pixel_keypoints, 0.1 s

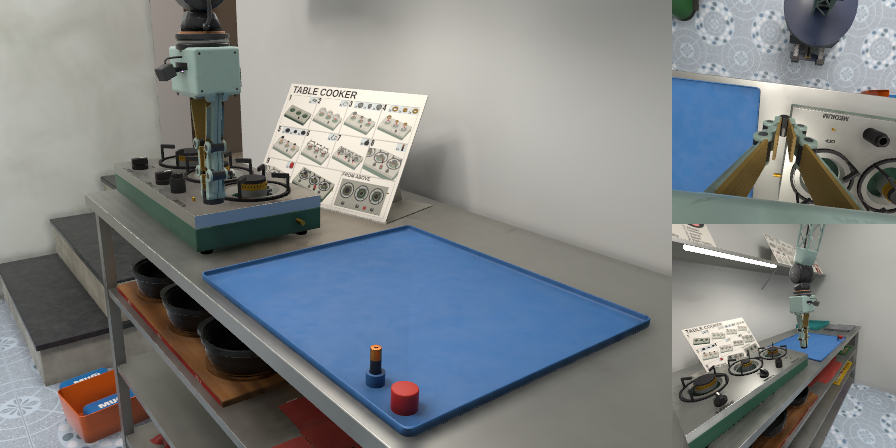R -222 -70 1153, 1 96 30, -55 -24 80, 12. Base. Camera 427, 0 -95 -30

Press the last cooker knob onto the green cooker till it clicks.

R362332539368429544364426535 B500500500
